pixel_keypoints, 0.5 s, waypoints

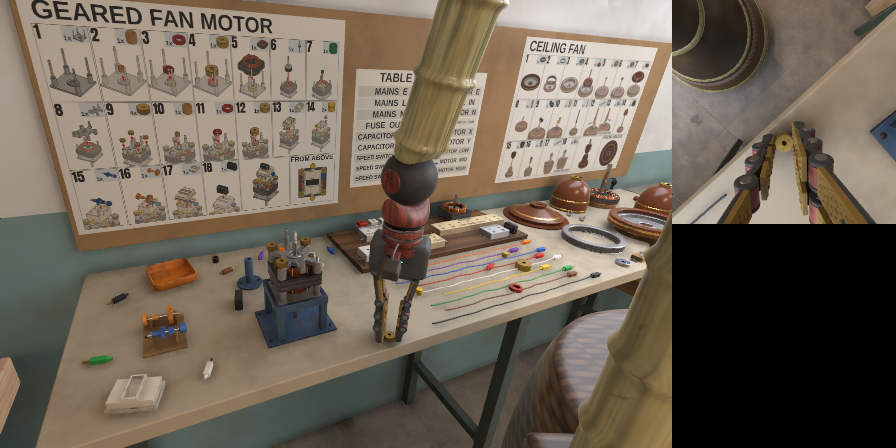R 97 185 657, -4 91 40, -96 -15 24, 18. Camera 459, 4 -91 -41

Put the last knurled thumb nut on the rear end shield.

R555534478554627483543623476
